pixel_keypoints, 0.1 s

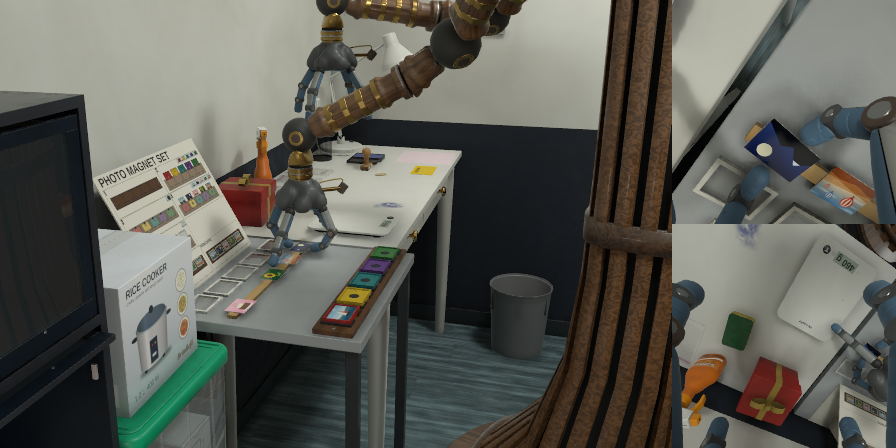R -10 -306 2042, 0 95 30, -53 26 -81, 195, tips 0 -110 179, 109 0 179, 0 109 179, -109 0 179. L -84 60 1864, 0 95 32, 92 12 -38, 49, tips 0 34 164, 148 0 156, 0 -34 164, -146 0 157. Base. Camera 631, 0 -95 -30

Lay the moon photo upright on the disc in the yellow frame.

R495261500 L465465501480539500452532501t500500500i497500503m500500500r501500500 B500500500
